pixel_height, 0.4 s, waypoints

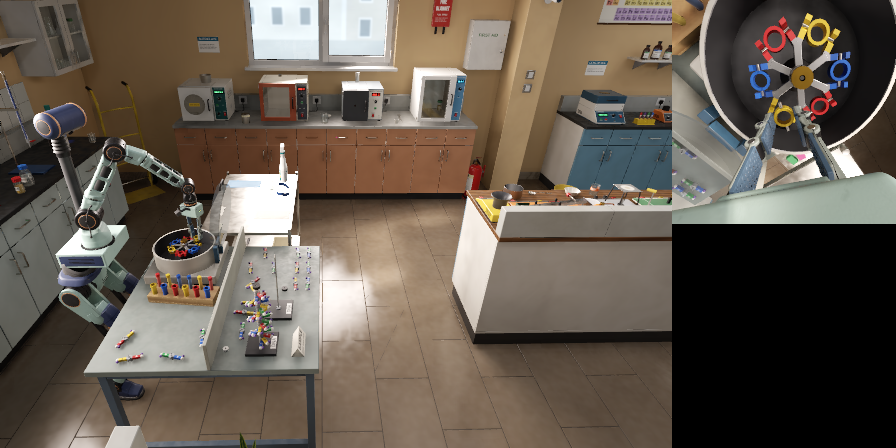R -720 1167 1863, -1 100 1, -94 -1 35, 33. Base. Camera 1351, 1 51 86, 100 -1 0

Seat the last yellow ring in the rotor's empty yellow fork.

R195234183500482499494 B500500500
